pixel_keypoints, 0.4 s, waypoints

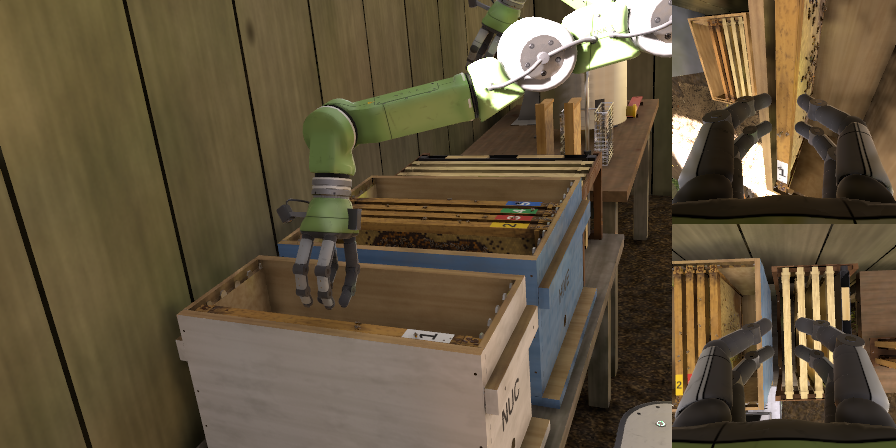R 332 -364 1584, -32 79 53, 46 -36 81, 25, tips 18 -21 147, 18 21 147, -18 21 147, -18 -21 147. L -15 110 1031, -5 100 0, 47 2 88, 28, tips 19 22 147, 18 -22 147, -18 -22 147, -18 22 147. Base. Camera 1276, -13 -93 -33

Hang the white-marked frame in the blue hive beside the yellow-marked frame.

R665190500639266502645261498i500500500m500500500r500500501 L494521505499636506482642503t500500500i500500500m500500500r500500500 B500500500
